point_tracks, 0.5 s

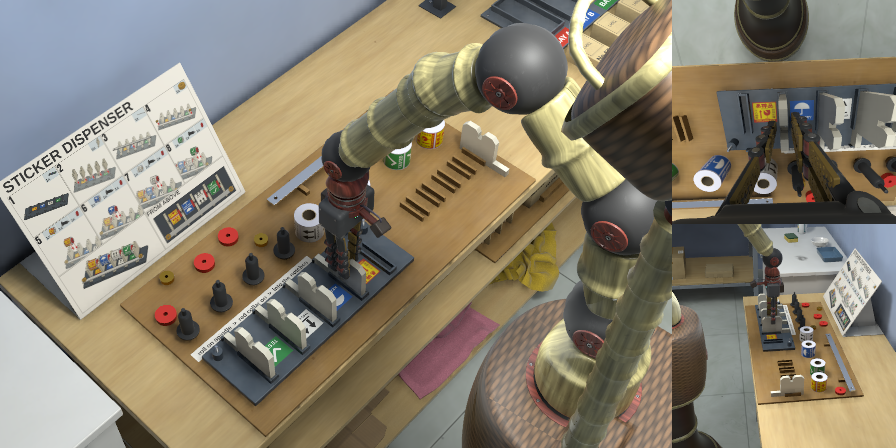R 18 64 1720, 0 62 78, -68 57 -46, 24. Base. Camera 1492, -1 -62 -79
0: (345.5, 216.9, 1.626)
1: (353.1, 251.2, 1.730)
2: (336.6, 265.6, 1.710)
base: (0.000, 0.000, 0.000)

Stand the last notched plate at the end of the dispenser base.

0: (364.0, 179.9, 1.602)
1: (374.4, 218.8, 1.703)
2: (349.7, 228.9, 1.689)
